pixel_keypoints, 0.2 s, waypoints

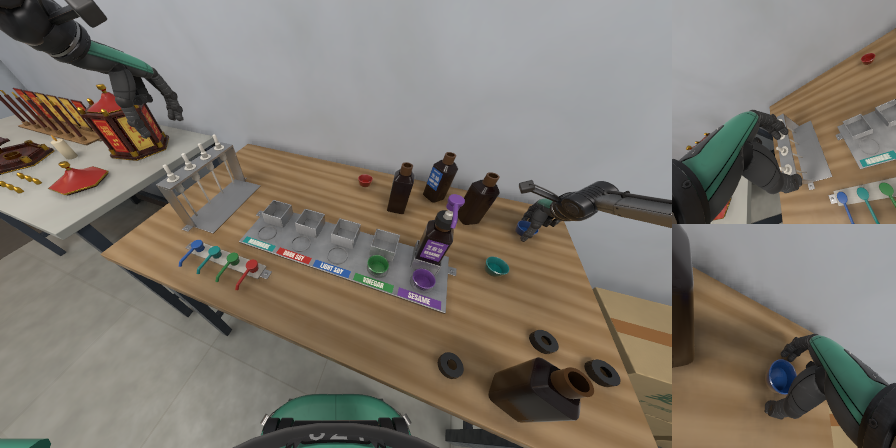R 568 12 667, 0 67 74, 59 -60 55, 74, tips 15 3 124, 23 91 125, 6 92 125, -10 40 66, -22 39 60. L -349 -203 443, 0 68 73, -20 71 -67, 66, tips 15 -6 124, 24 -87 126, 6 -87 126, -10 -41 66, -22 -39 60. Base. Head 0 41. Camera 518, 0 -68 -73

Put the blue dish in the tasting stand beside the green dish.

R718459500686517504690492497t500503500i500497500m500497500r500500500l500500500 L281231500t500500500i500500500m500500500r500500500l500500500
